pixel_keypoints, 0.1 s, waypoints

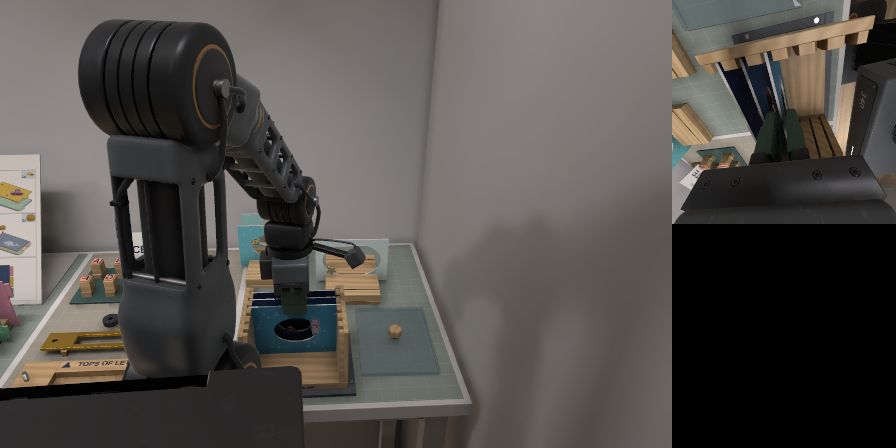R -68 128 831, 2 88 48, 5 48 -88, 10. Camera 632, 0 -88 -48

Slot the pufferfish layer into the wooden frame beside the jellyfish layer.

R453490482457580483457597483
